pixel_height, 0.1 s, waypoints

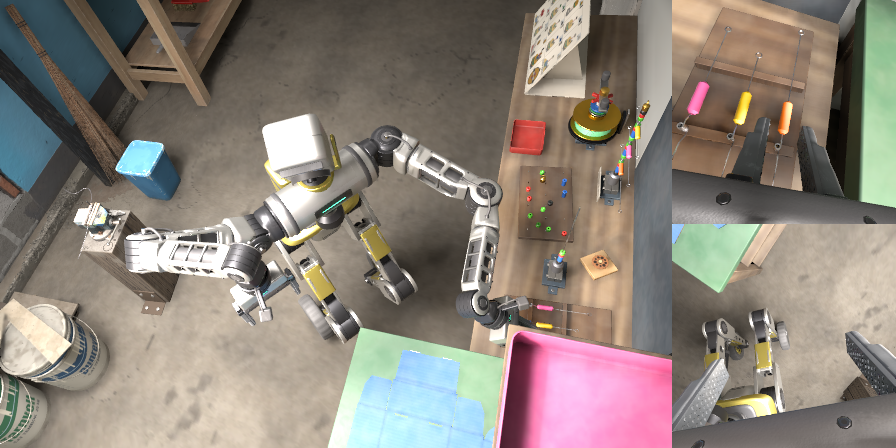R -339 1034 452, 0 100 0, -83 0 -56, 110. L 249 1323 443, 69 70 -16, -23 0 -97, 27. Base. Camera 1388, -16 84 52, 98 19 0

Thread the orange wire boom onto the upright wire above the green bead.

R273303354 L530334064500500500495 B500500500
